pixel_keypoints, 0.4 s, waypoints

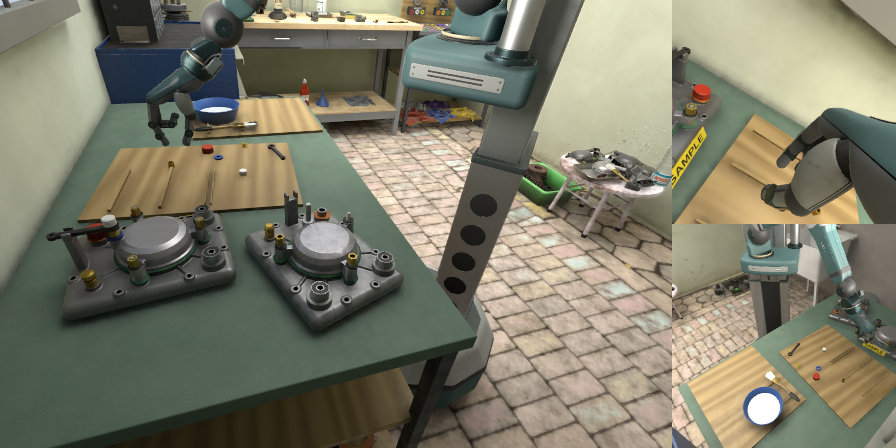R -326 -172 726, -3 88 47, -99 3 -13, 13, tips 15 27 124, 15 67 125, 7 43 74. Base. Camera 1251, 6 -81 -59

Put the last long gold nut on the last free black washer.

R322263657334347638323346646t500499500i500500500m500500500 B500500500
